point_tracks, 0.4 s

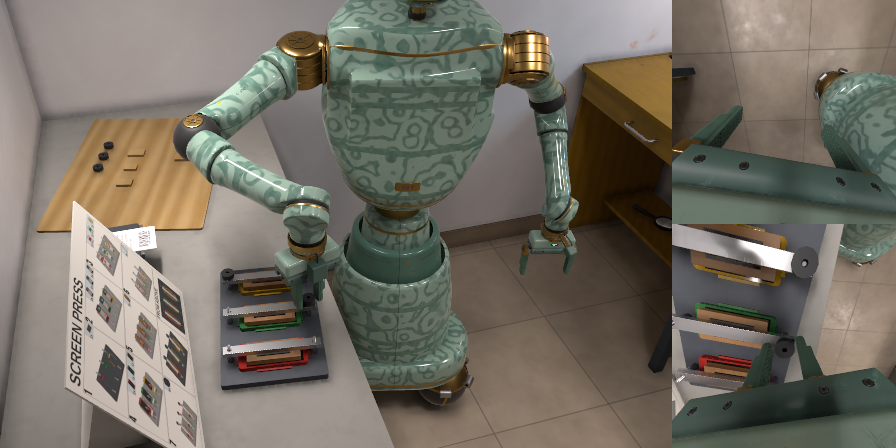R -53 140 1259, -1 79 61, 84 -32 43, 33. L 573 124 1821, 0 79 61, -100 1 -1, 110. Base. Camera 1744, 0 -79 -61
0: (306.4, 248.3, 1.185)
1: (295.1, 301.9, 1.247)
2: (319.1, 291.6, 1.270)
10: (551.9, 234.0, 1.748)
11: (519.7, 268.6, 1.820)
12: (566.8, 267.9, 1.822)
base: (0.000, 0.000, 0.000)

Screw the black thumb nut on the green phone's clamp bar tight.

0: (306.2, 248.1, 1.184)
1: (297.2, 300.0, 1.250)
2: (317.2, 293.2, 1.266)
10: (551.9, 234.0, 1.748)
11: (519.8, 268.6, 1.820)
12: (566.8, 267.9, 1.822)
